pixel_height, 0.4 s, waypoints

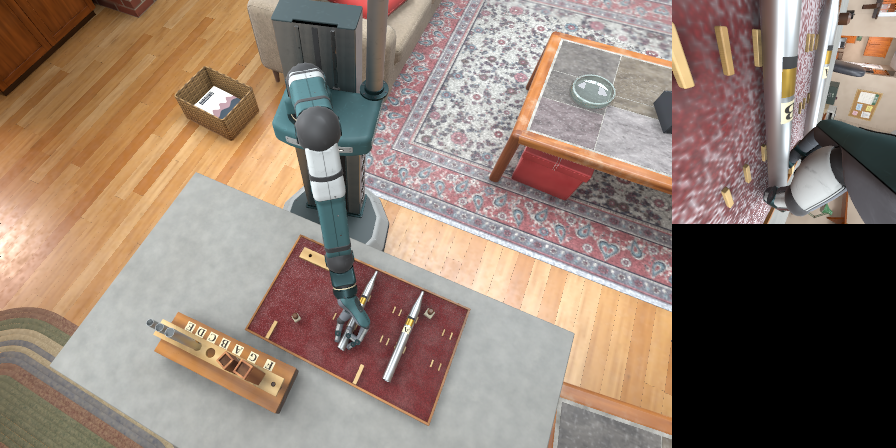R -37 1134 211, -46 59 -66, 86 12 -49, 10, tips 15 30 125, 15 65 126, 6 44 74. Base. Camera 1154, -5 89 45, 100 5 0

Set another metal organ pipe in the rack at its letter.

R343340020500500500490t501507498i501492498m500500496 B500500500
